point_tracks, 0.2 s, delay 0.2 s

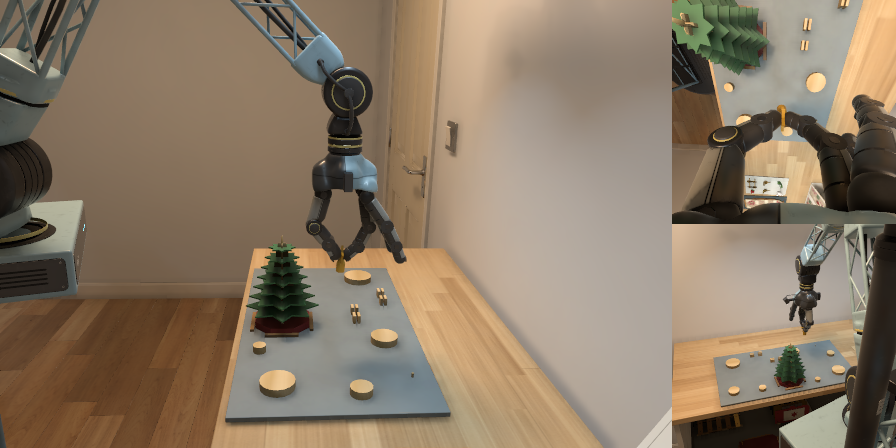R 12 45 970, -2 96 29, 100 -1 10, 0, tips 0 -14 175, 30 97 176, 0 8 178, -30 99 175. Camera 529, 3 -96 -29
0: (343.2, 183.1, 0.935)
1: (336.3, 248.1, 0.969)
2: (347.3, 247.9, 0.971)
3: (0.000, -0.014, 0.175)
4: (0.030, 0.097, 0.176)
5: (0.000, 0.008, 0.178)
6: (-0.030, 0.099, 0.175)

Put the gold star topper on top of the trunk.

0: (305.1, 148.4, 0.974)
1: (299.0, 211.8, 1.008)
2: (309.6, 211.9, 1.010)
3: (0.000, -0.008, 0.172)
4: (0.030, 0.098, 0.176)
5: (0.000, -0.002, 0.173)
6: (-0.030, 0.097, 0.175)
